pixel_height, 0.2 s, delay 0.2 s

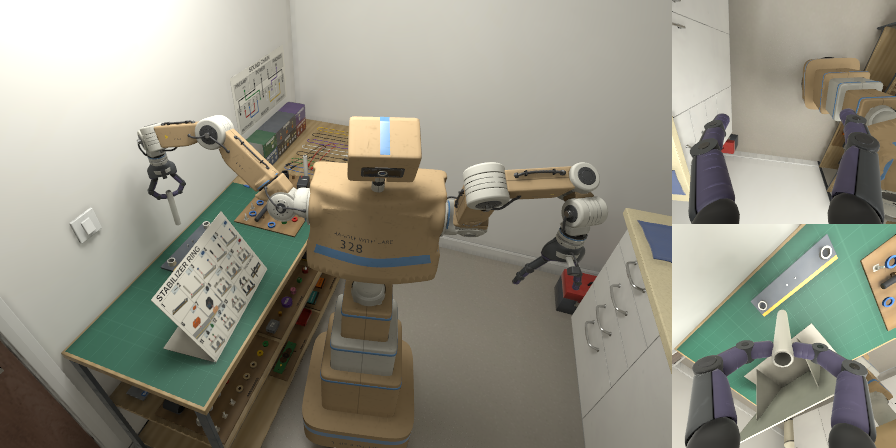R -587 857 1152, 0 100 0, 86 0 50, 15, tips 0 -18 129, 0 14 130. L 554 780 689, 0 100 0, -99 0 13, 126, tips 0 75 146, 0 -74 147. Base. Camera 1164, 1 65 76, 100 -1 0

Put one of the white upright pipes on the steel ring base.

R162223211500524499485t500513492i500480488 L546282385500500500500
